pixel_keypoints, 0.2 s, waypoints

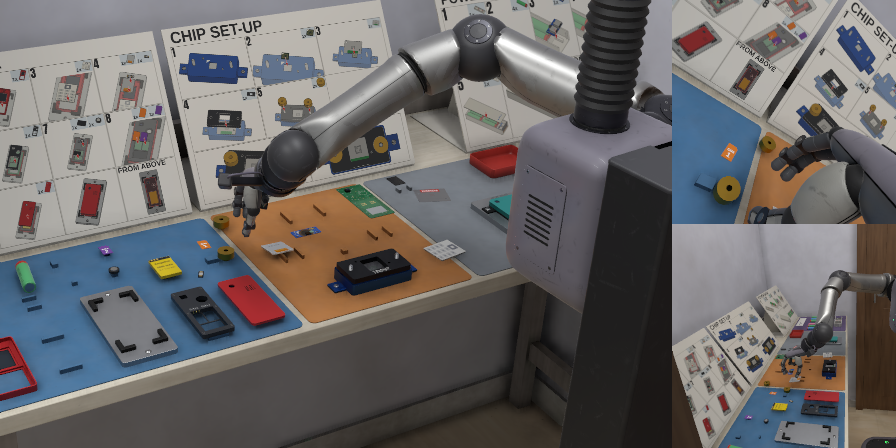R -136 -6 1672, -26 81 52, -22 -58 79, 35, tips 13 15 104, 20 63 105, 5 63 105, -8 34 56. Base. Camera 872, 4 -88 -48

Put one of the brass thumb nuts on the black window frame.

R404395507406514507390488504t500499500i500499500m500499500r500500500 B500500500
